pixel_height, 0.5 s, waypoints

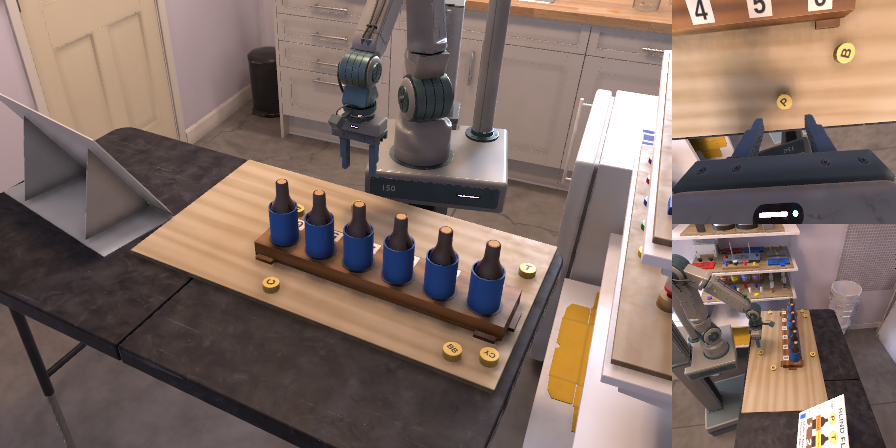R 45 721 1234, 0 100 0, -87 0 49, 55. Base. Camera 851, -1 58 81, 100 1 0

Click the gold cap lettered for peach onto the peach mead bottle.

R358191060500500500500 B500500500
